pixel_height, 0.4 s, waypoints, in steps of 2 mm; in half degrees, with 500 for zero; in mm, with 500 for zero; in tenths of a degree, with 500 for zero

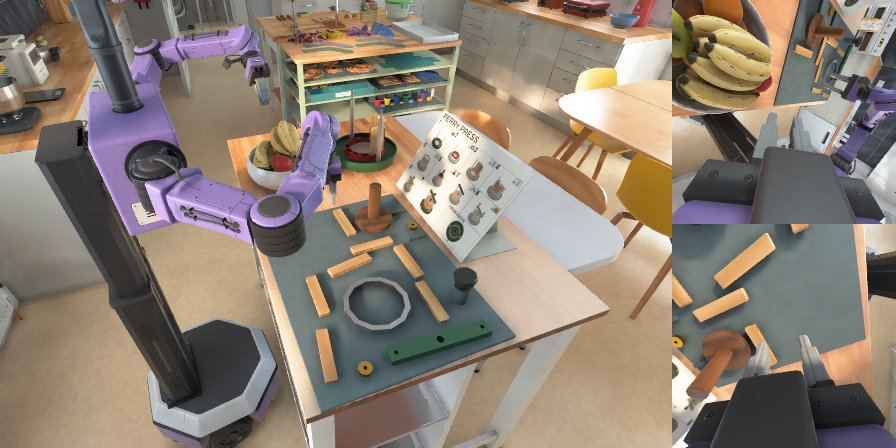R -43 613 848, 0 100 0, -99 0 -15, 41. L -239 475 1225, 32 71 -63, 33 -71 -63, 20. Base. Camera 1674, -1 64 77, 100 1 0

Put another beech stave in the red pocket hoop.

R330202531500557500500 L264098599 B500500500
